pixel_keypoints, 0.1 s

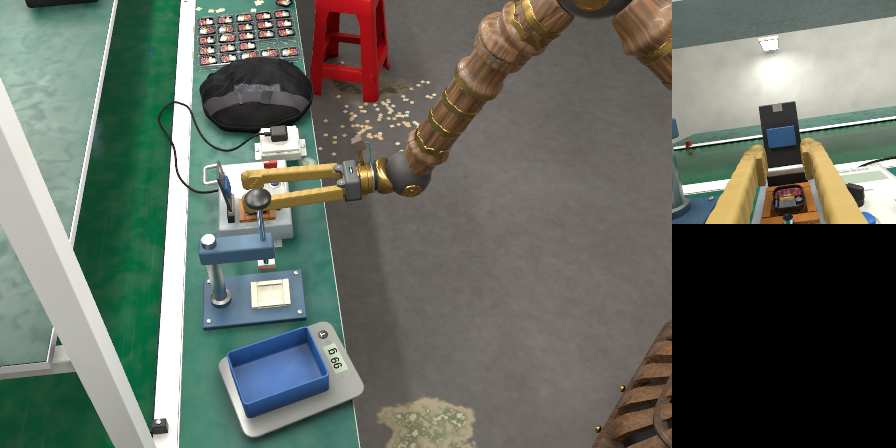R -169 -66 1469, -99 12 -5, -12 -72 69, 44. Camera 1124, -2 -69 -73

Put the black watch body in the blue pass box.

R472458516415478510414446510
